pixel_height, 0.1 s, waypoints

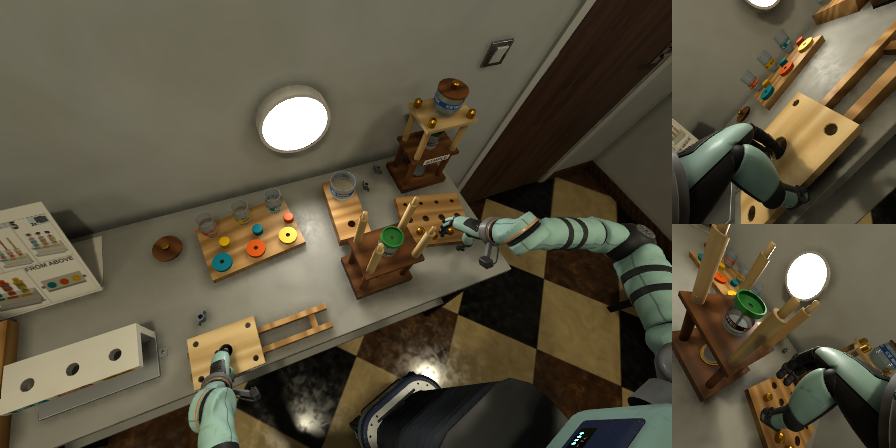R 355 712 369, 1 100 0, -57 1 82, 39, tips 12 13 104, 20 65 105, 5 66 105. L -212 910 82, 0 100 0, 36 0 -93, 28, tips 12 -10 104, 12 -64 105, 6 -37 55. Base. Camera 965, 6 87 49, 100 -7 0

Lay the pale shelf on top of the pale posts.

R450236239500499500499t499500500i500500500m500500500 L226364082500501499485t501478496i502520495m500500499 B500500500
